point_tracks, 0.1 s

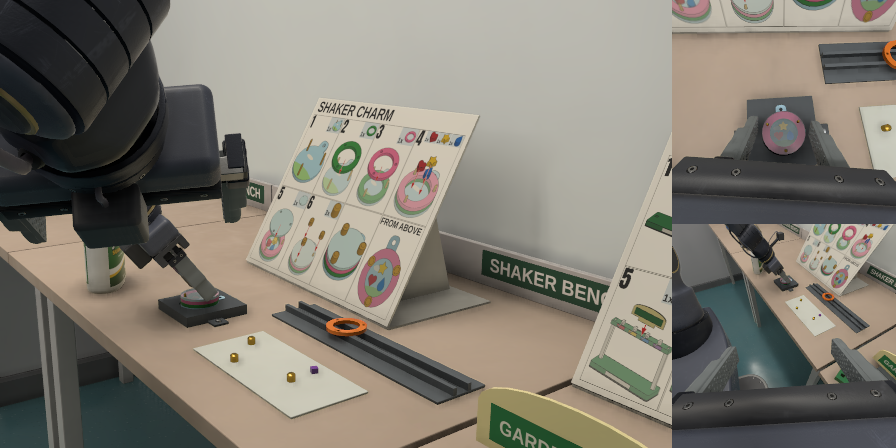R -127 -7 479, -11 30 95, 98 -11 15, 110. L -192 83 1064, 53 71 46, 46 21 -86, 60. Camera 370, 1 -97 -23
0: (97.5, 132.4, 0.365)
1: (24.8, 222.4, 0.469)
2: (236.5, 200.6, 0.489)
10: (142.0, 221.0, 1.009)
11: (206.8, 290.6, 1.029)
12: (189.1, 274.7, 1.098)

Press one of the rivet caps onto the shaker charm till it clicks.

0: (97.6, 132.8, 0.365)
1: (25.0, 222.6, 0.469)
2: (236.6, 200.7, 0.489)
10: (142.2, 211.6, 1.004)
11: (207.3, 281.6, 1.025)
12: (189.5, 266.2, 1.094)
